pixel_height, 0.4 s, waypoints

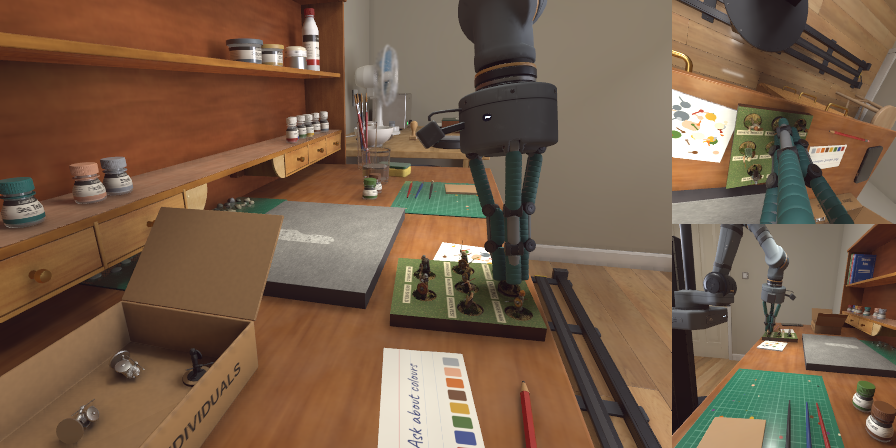R 196 199 407, 4 96 -26, 71 -21 -67, 10. Base. Camera 245, -1 32 95, 100 2 0

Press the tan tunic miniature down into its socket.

R511271045500500500497 B500499500
